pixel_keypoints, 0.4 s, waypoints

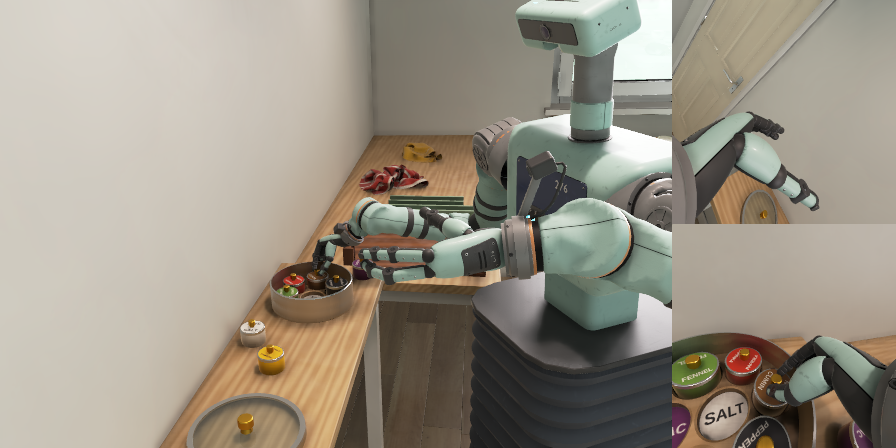R -44 114 1565, -37 93 8, -54 -28 79, 8, tips 13 26 105, 13 54 105, 6 38 53. L 70 12 695, -67 -23 71, 71 -50 50, 81, tips 13 10 103, 18 -89 104, 3 -89 105. Base. Camera 746, -6 -93 -37

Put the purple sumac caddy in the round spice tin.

R511481504494549500488542504t500498500i500500500m500499505 L650561500 B500500500
